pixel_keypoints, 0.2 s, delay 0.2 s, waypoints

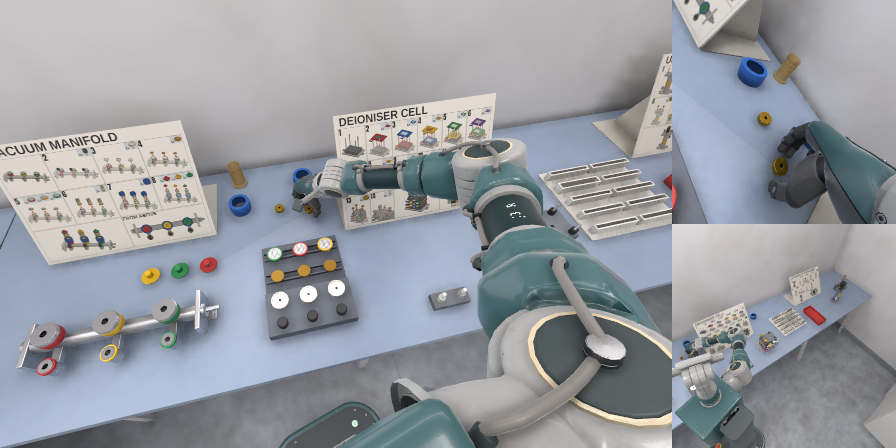R -78 -46 881, 0 56 83, -67 -61 41, 41, tips 15 19 124, 24 75 125, 6 75 125, -10 40 66, -22 39 60. Base. Head -27 55. Camera 713, 0 -57 -82

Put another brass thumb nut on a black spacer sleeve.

R469432501478482503466467498t500507500i500493500m500493500r500500500l500500499 B500500500 E502500
